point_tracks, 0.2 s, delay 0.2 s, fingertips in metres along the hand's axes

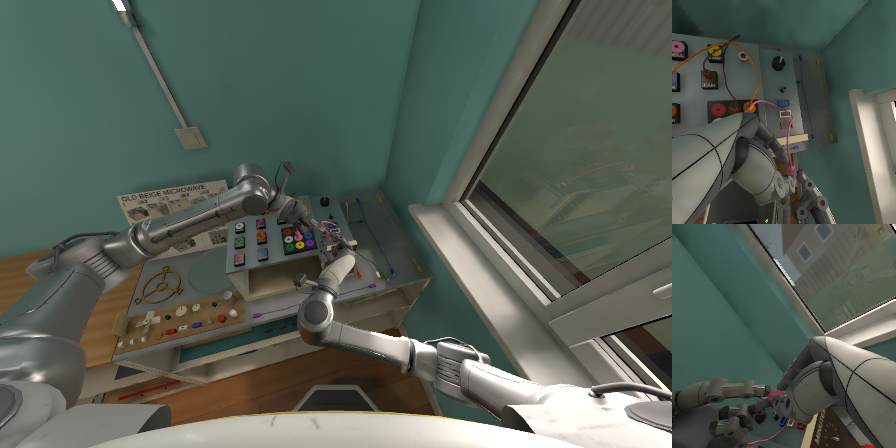R -19 39 645, -33 -55 77, 91 -39 12, 2, tips 16 37 134, 18 60 136, 7 49 69, -11 47 61. L -42 17 654, 78 62 8, 12 -2 -99, 8, tips 16 -33 133, 17 -68 134, 7 -47 79, -11 -44 71. Base. Head 0 49. Camera 1636, 0 -66 -75
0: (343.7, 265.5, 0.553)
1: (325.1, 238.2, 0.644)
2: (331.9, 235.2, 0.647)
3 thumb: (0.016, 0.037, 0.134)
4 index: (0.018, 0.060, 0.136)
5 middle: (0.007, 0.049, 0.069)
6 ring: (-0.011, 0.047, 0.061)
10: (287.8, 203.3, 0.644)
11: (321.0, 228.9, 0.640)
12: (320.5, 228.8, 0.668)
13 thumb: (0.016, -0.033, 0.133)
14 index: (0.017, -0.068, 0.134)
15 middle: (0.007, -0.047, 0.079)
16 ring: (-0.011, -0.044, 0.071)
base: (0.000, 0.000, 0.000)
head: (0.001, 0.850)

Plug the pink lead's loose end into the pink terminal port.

0: (343.6, 265.5, 0.553)
1: (325.2, 238.1, 0.644)
2: (331.5, 235.3, 0.646)
3 thumb: (0.015, 0.046, 0.132)
4 index: (0.019, 0.053, 0.133)
5 middle: (0.007, 0.049, 0.068)
10: (290.9, 203.9, 0.645)
11: (324.1, 229.5, 0.638)
12: (323.4, 229.4, 0.671)
13 thumb: (0.015, -0.029, 0.134)
14 index: (0.016, -0.072, 0.135)
16 ring: (-0.011, -0.044, 0.072)
head: (-0.001, 0.850)
